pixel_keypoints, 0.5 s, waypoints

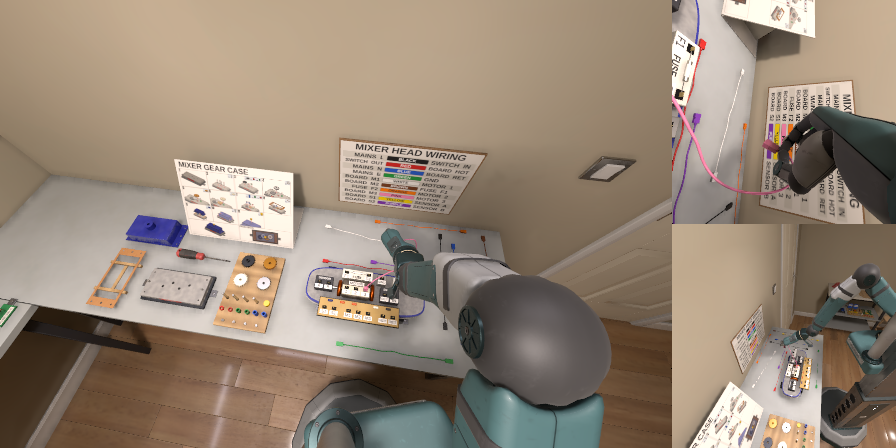R 195 55 805, 49 5 87, -56 -74 36, 0, tips 17 42 106, 19 51 108, 7 46 62. Base. Head 82 58. Camera 931, 0 -53 -85

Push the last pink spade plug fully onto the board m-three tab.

R551527500566530500561522500t506526478i506476478m500500500 B352508441
